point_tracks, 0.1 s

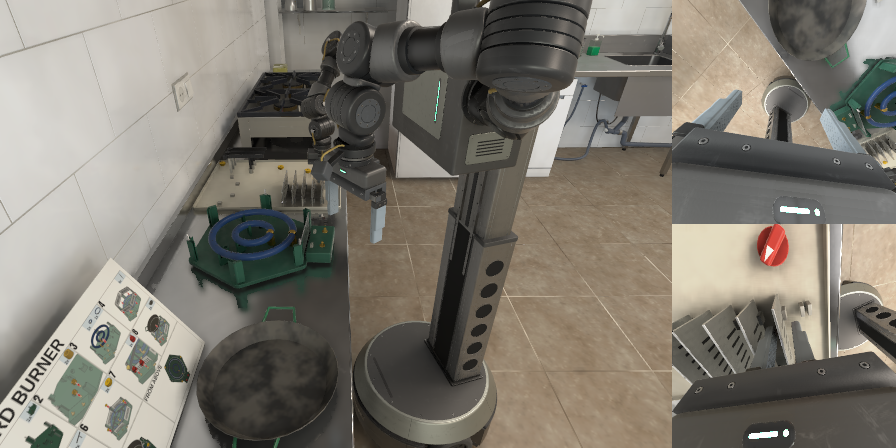R -50 -176 1626, 1 84 55, 100 -1 0, 22. L 32 -6 754, 1 84 55, -62 -42 66, 110. Base. Camera 790, -1 -84 -54
0: (321.4, 149.5, 1.561)
1: (316.8, 178.1, 1.626)
2: (327.6, 178.0, 1.626)
10: (353.2, 158.8, 0.689)
11: (330.5, 205.5, 0.797)
12: (376.9, 235.4, 0.711)
base: (0.000, 0.000, 0.000)

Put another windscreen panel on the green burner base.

0: (321.3, 149.5, 1.560)
1: (319.1, 178.1, 1.626)
2: (325.0, 178.0, 1.626)
10: (353.0, 159.0, 0.689)
11: (330.3, 205.7, 0.797)
12: (376.7, 235.6, 0.711)
